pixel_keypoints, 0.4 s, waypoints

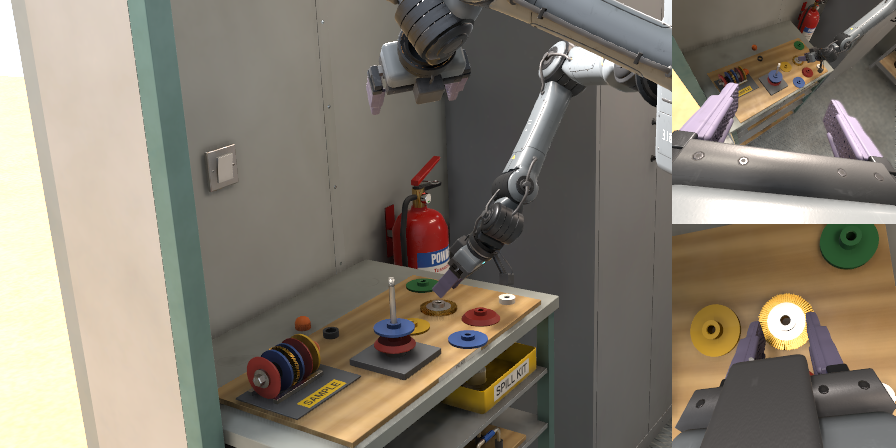R 240 133 2049, -48 64 60, 57 -29 77, 48. L 102 -171 1251, -4 27 96, 98 -19 9, 94. Base. Camera 835, -7 -95 -30

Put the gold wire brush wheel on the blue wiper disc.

R630558511592617511607600511 L587247500
